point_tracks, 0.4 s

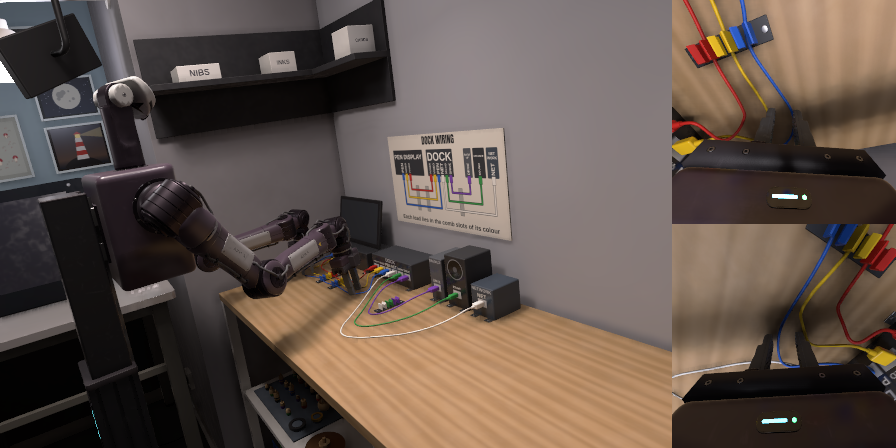R 60 208 1474, 31 94 15, 50 -30 81, 32. L -107 176 1743, 15 94 31, -98 18 -9, 25. Base. Camera 554, -15 -96 -22
0: (342.0, 253.0, 1.456)
1: (349.7, 291.1, 1.453)
2: (357.2, 284.5, 1.495)
10: (301.3, 240.0, 1.706)
11: (300.9, 270.5, 1.741)
12: (312.5, 268.2, 1.745)
base: (0.000, 0.000, 0.000)

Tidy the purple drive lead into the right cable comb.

0: (340.5, 245.9, 1.451)
1: (348.6, 284.0, 1.449)
2: (355.5, 277.4, 1.492)
10: (299.1, 233.8, 1.700)
11: (299.3, 264.2, 1.738)
12: (310.9, 262.5, 1.735)
